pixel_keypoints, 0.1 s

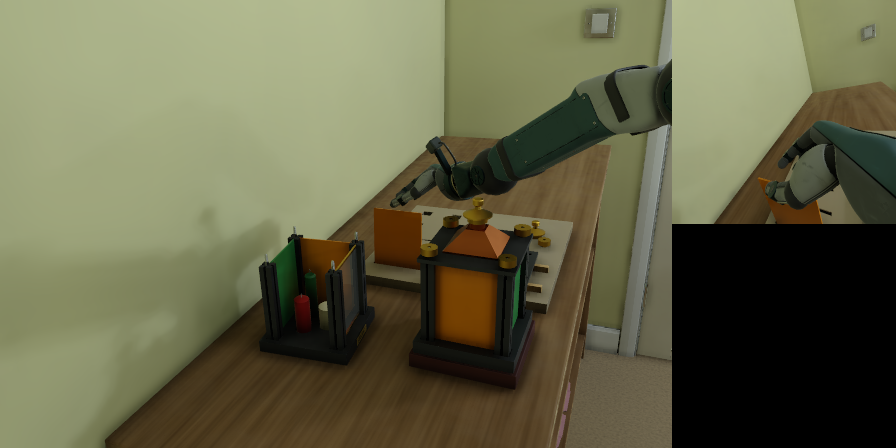R 120 -49 1171, -77 43 48, 32 -38 87, 12, tips 15 28 124, 15 66 126, 6 43 74. Base. Camera 1353, -6 -92 -38

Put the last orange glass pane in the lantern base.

R616427506560477504565467508t500500500i500500500m500500500 B500500500
